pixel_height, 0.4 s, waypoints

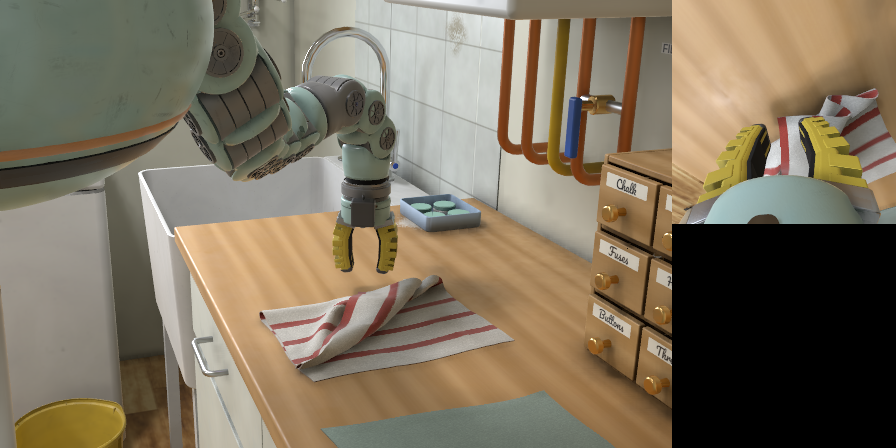R 43 421 1132, 0 100 -1, 99 0 -11, 34. Camera 470, 0 31 95, 100 0 0

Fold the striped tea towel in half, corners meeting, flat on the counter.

R362285013500488498498
